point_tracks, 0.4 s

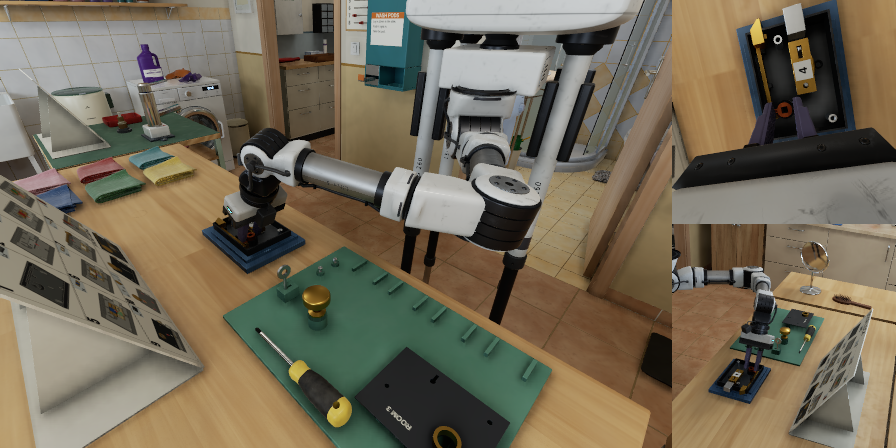R -183 17 713, -31 59 74, 72 -37 59, 26. Base. Camera 435, -1 -85 -52
0: (256.5, 194.1, 0.623)
1: (239.3, 235.3, 0.699)
2: (258.0, 227.1, 0.726)
base: (0.000, 0.000, 0.000)

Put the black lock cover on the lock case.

0: (269.3, 175.7, 0.567)
1: (244.5, 225.3, 0.634)
2: (266.5, 213.9, 0.670)
